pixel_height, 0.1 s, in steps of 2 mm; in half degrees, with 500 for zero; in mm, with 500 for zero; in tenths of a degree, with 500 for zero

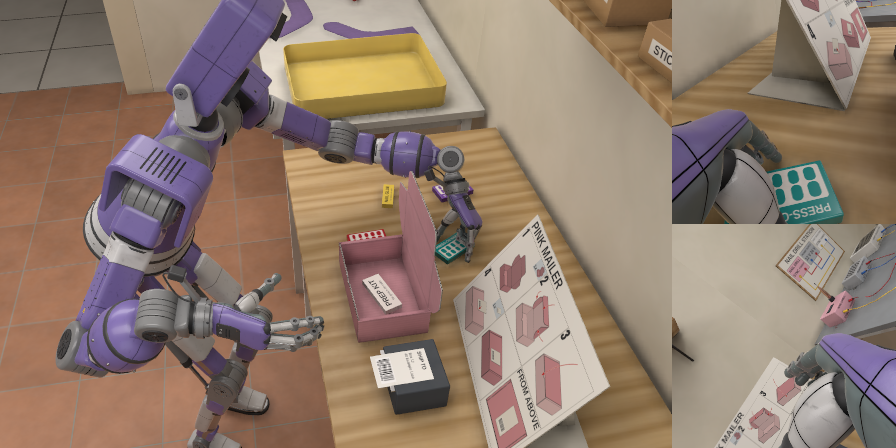R -80 829 715, 78 10 62, 62 7 -79, 96, tips 15 -12 123, 21 106 124, 4 106 125, -13 107 122. L 278 1172 1184, -32 89 -31, -71 0 71, 60, tips 15 4 125, 15 -97 126, 6 -44 74, -10 -40 66. Base. Camera 1985, -1 68 74, 100 1 0

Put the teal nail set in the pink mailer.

R294300578 L451247406500500500499t500497500i500501501m500500500r500500500 B500500500
